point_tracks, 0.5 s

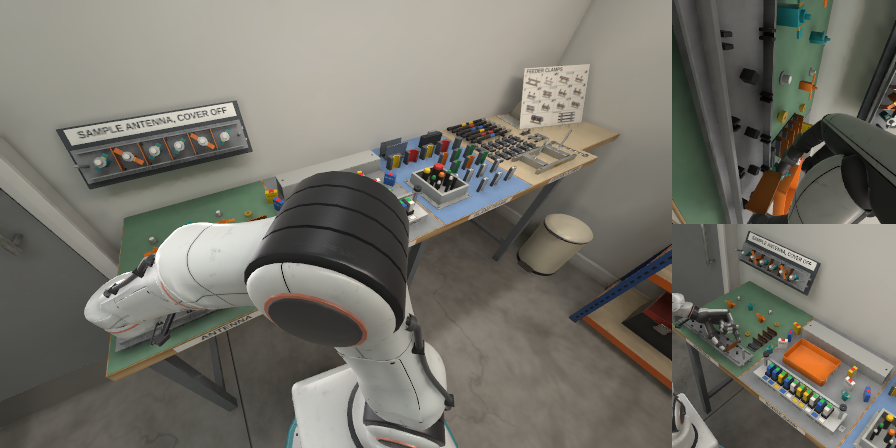R -205 104 660, 79 9 61, -49 -51 71, 36, tips 34 23 176, 29 104 178, 8 57 91, -14 54 84, -30 54 77. Base. Camera 611, 0 -70 -71
0: (208.4, 262.1, 0.586)
1: (260.9, 268.6, 0.640)
2: (255.1, 255.6, 0.680)
3: (0.034, 0.023, 0.176)
4: (0.029, 0.104, 0.178)
5: (0.008, 0.057, 0.091)
6: (-0.014, 0.054, 0.084)
7: (-0.030, 0.054, 0.077)
base: (0.000, 0.000, 0.000)

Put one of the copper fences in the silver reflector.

0: (209.7, 265.6, 0.588)
1: (260.9, 269.2, 0.650)
2: (256.2, 258.7, 0.679)
3: (0.030, 0.025, 0.177)
4: (0.030, 0.101, 0.178)
6: (-0.014, 0.054, 0.083)
7: (-0.029, 0.054, 0.078)
